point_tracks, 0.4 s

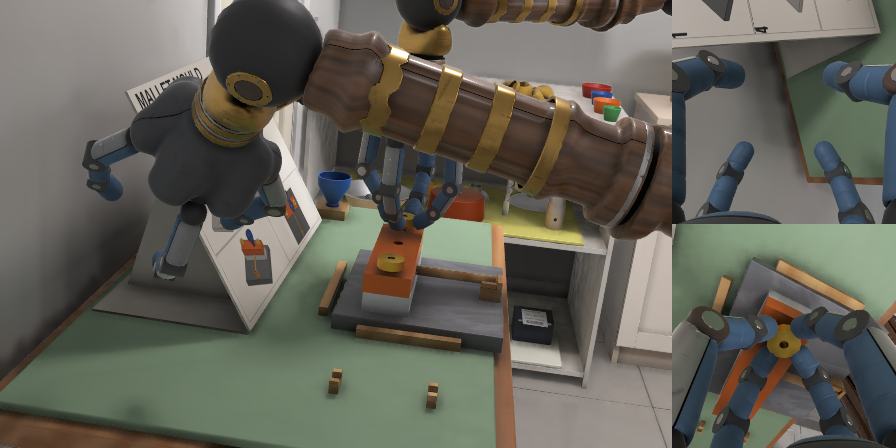R 92 -15 1203, -8 94 32, 88 22 -41, 25, tips 0 -22 178, 22 0 179, 0 22 178, -22 0 179. L -159 -21 887, -39 37 84, 92 24 32, 99, tips 0 59 179, 59 0 179, 0 -59 179, -59 0 179. Camera 470, 8 -94 -32
0: (413.6, 124.2, 1.164)
1: (388.7, 208.5, 1.212)
2: (419.2, 215.6, 1.194)
3: (0.000, -0.022, 0.178)
4: (0.022, 0.000, 0.179)
5: (0.000, 0.022, 0.178)
6: (-0.022, 0.000, 0.179)
10: (205.6, 147.9, 0.786)
11: (230.7, 216.0, 0.906)
12: (113.3, 186.7, 0.868)
13: (0.000, 0.059, 0.179)
14: (0.059, 0.000, 0.179)
15: (0.000, -0.059, 0.179)
16: (-0.059, 0.000, 0.179)

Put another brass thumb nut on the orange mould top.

0: (412.6, 124.7, 1.165)
1: (394.2, 209.6, 1.213)
2: (411.9, 215.4, 1.195)
3: (0.000, -0.011, 0.172)
4: (0.003, -0.003, 0.170)
5: (0.000, 0.007, 0.170)
6: (-0.004, -0.001, 0.170)
10: (205.7, 148.1, 0.786)
11: (231.0, 216.0, 0.906)
12: (113.3, 186.7, 0.868)
15: (0.001, -0.060, 0.179)
